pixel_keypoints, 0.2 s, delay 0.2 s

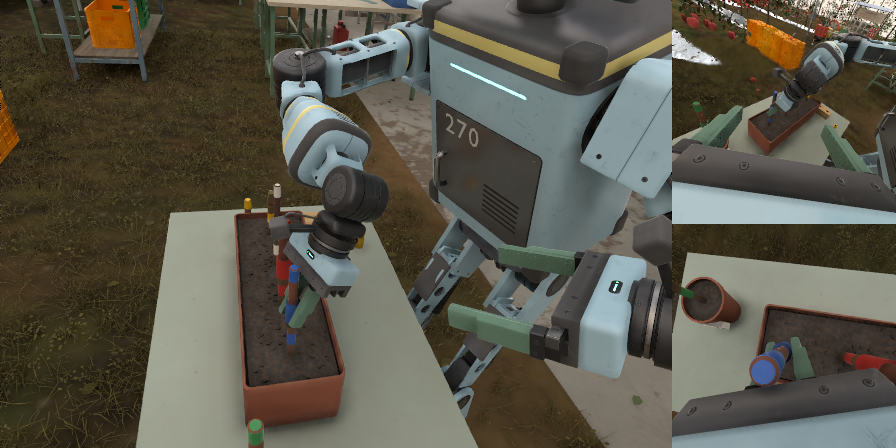R -66 135 652, -44 84 31, -56 -53 64, 21. L 153 59 428, -75 -13 65, 63 -42 65, 110. Base. Camera 706, 9 -80 -59

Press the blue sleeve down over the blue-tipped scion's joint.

R490540507461645512452626501 L794636499 B500500500
